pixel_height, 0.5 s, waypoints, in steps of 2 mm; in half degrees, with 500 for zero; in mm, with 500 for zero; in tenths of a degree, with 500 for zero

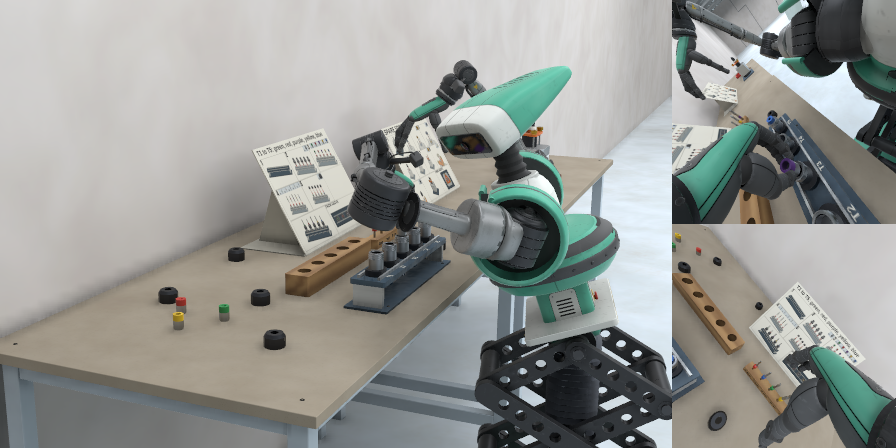R 223 411 2464, 0 100 0, -99 0 10, 96, tips 15 -12 123, 21 106 124, 4 106 125, -13 107 122, -28 104 102. L 149 522 2128, 4 100 4, -53 6 -85, 13, tips 16 -33 124, 24 -61 126, 7 -61 125, -10 -43 56, -22 -42 51. Base. Camera 1473, 0 24 97, 100 0 0

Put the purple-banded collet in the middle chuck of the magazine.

R422147531500500500500t500500500 L401225469500500500487t500485495i499508497m500508497r500500500l501501501 B500500500
